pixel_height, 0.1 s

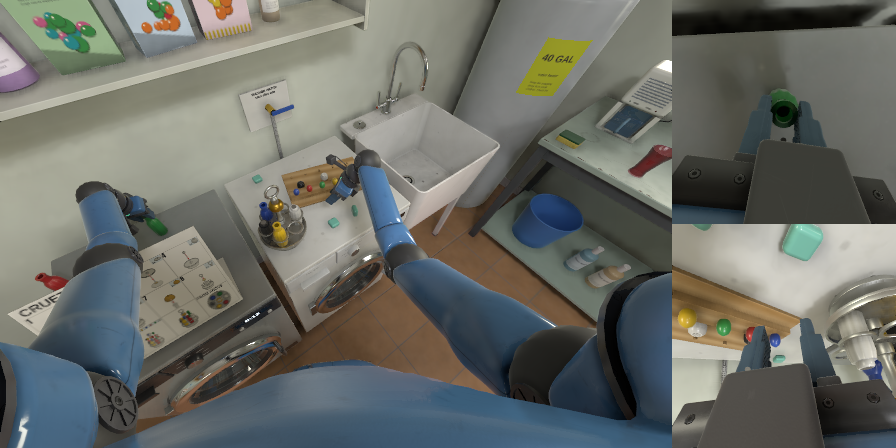R -13 692 592, -47 87 17, -35 0 -94, 33. L -662 707 516, -15 92 37, 93 0 37, 26. Base. Camera 813, 0 83 56, 100 0 0

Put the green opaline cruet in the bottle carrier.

R331196121 L144213116500502500474 B500500500
